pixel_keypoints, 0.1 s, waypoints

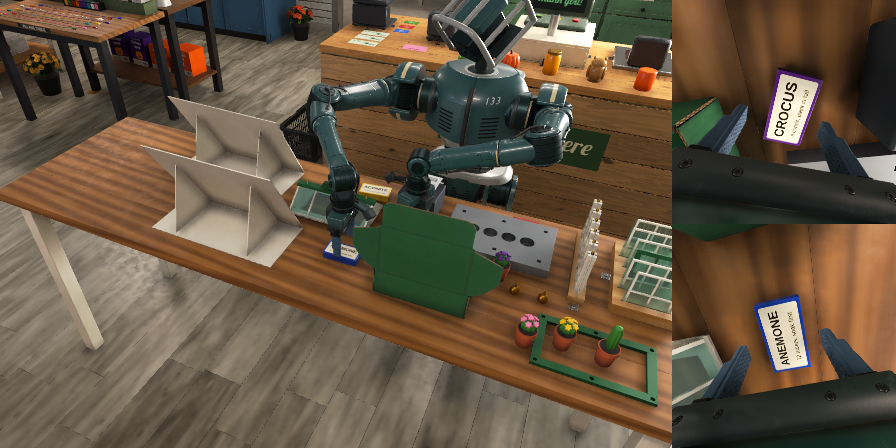R 22 50 1405, 2 79 62, -40 57 -72, 83. L 222 1 1463, 0 79 62, 72 -43 55, 83. Base. Camera 960, 0 -79 -62

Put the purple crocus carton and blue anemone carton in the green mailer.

R506488516513523513500554518 L579456514586495513564518514 B500500500
